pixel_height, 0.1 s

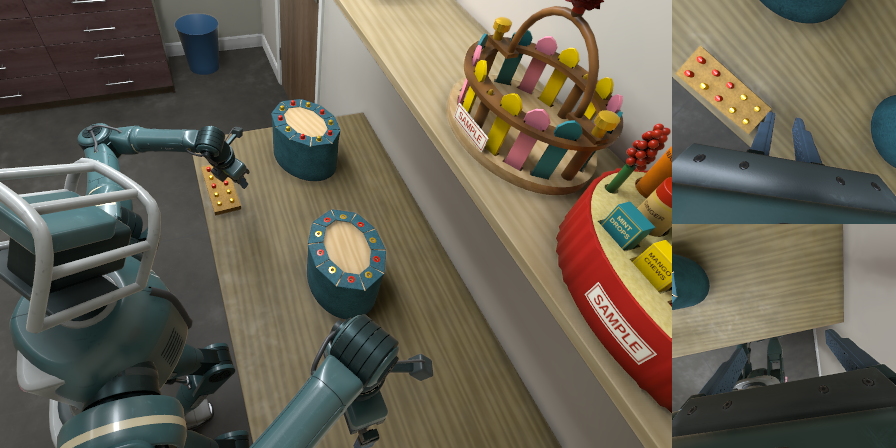R 66 667 182, 0 100 0, 33 0 -94, 110. L -213 926 863, 21 94 26, 79 0 -61, 26. Base. Camera 1080, 6 79 61, 100 -7 0

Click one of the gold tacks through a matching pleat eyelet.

R346401413 L232184114501490501500 B500500500
